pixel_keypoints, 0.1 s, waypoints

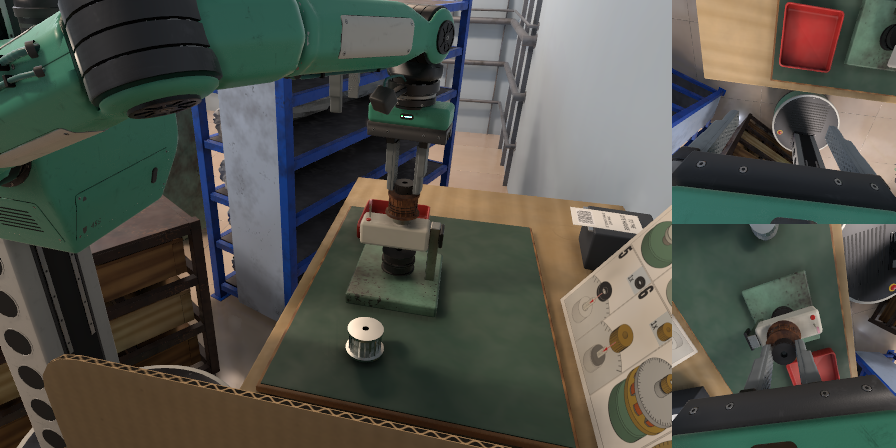R 103 -61 726, -1 88 48, -93 -19 32, 28. L 18 -239 925, -2 88 47, -29 44 -85, 110. Camera 476, 1 -88 -47

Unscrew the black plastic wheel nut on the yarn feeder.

R574319497573436514562440481 L510211499498323499517300499
